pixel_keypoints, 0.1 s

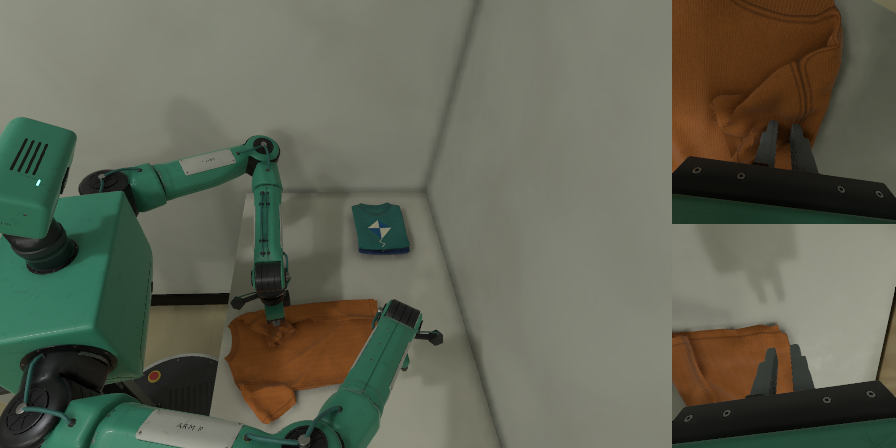R 125 341 953, -5 68 74, 14 73 -67, 16. L -172 271 1106, -3 67 74, -24 -72 65, 16. Base. Camera 1018, 4 -68 -73

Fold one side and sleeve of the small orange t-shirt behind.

R557671500 L436605498 B500500500
